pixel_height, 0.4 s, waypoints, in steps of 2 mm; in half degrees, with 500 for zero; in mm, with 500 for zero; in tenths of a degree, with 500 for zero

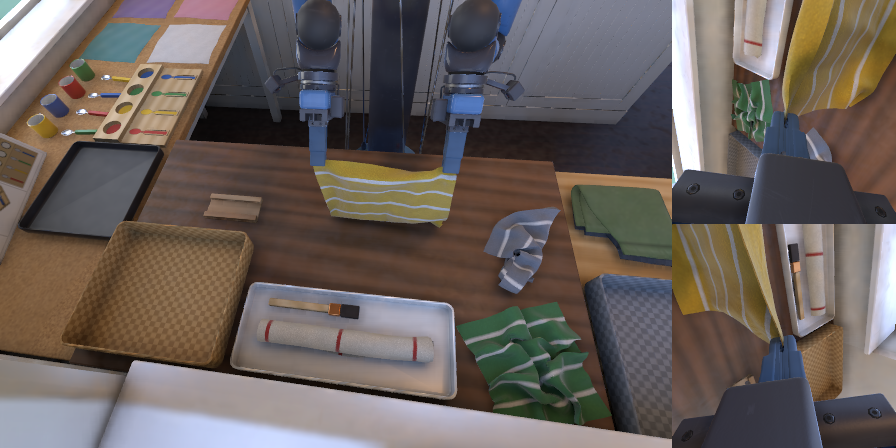R -65 488 416, -7 78 -62, -9 -63 -77, 2. L 180 488 387, -8 78 -62, 9 63 77, 2. Base. Camera 1540, -6 87 49, 100 6 0

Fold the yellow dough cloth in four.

R316177514504501500498 L447185514504500500498 B500500500
